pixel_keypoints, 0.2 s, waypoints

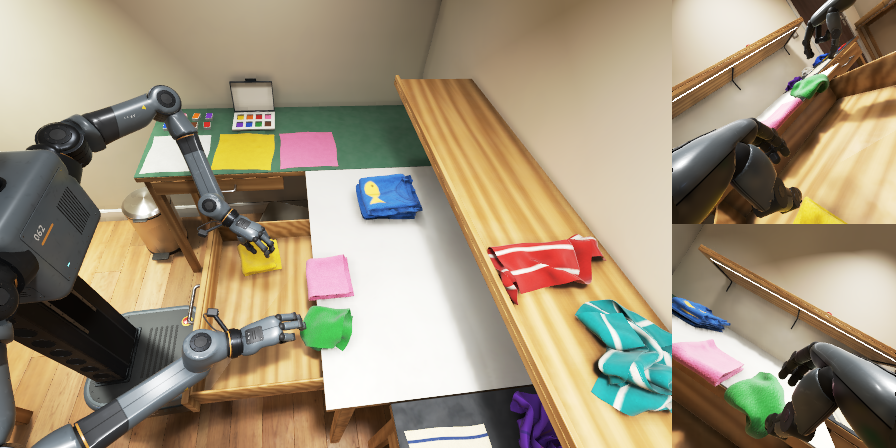R -123 273 848, 49 30 82, 82 -47 -32, 51, tips 17 13 124, 27 80 124, 6 81 125, -13 40 66. L -255 93 1102, 29 71 64, -88 -5 47, 45, tips 17 -16 123, 26 -77 124, 6 -77 125, -13 -40 66. Base. Camera 1721, 5 -64 -77

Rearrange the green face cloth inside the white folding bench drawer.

R420654498442662498461648501t500500500i500501500m500500500r500500500 L408504490416541492434543487t500503500i500497500m500497500r500500500 B500500500
